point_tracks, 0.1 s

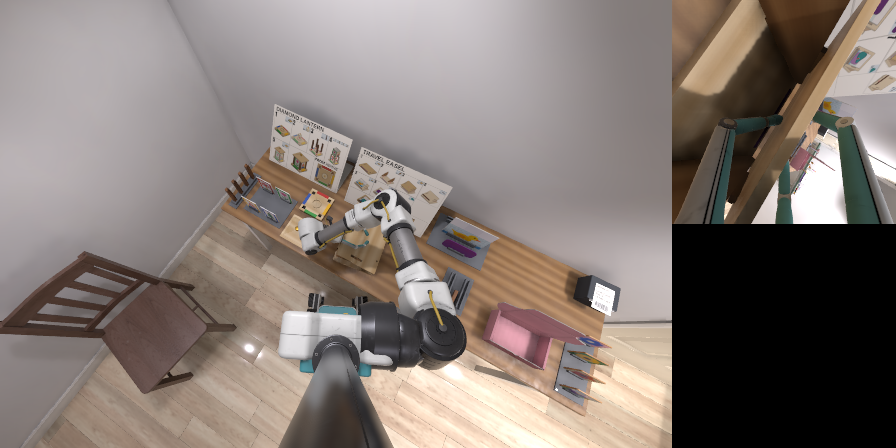R 131 65 1211, 83 15 54, 56 -14 -81, 18, tips 0 -8 199, 15 10 199, -16 10 200. Base. Camera 1235, 0 -36 -93
0: (342.4, 233.8, 1.146)
1: (361.2, 237.7, 1.227)
2: (366.6, 236.8, 1.196)
3: (0.000, -0.008, 0.199)
4: (0.015, 0.010, 0.199)
5: (-0.016, 0.010, 0.200)
base: (0.000, 0.000, 0.000)

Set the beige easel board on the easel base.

0: (342.5, 233.9, 1.146)
1: (362.2, 237.5, 1.220)
2: (365.5, 237.0, 1.202)
3: (0.000, -0.004, 0.198)
5: (-0.016, 0.008, 0.200)
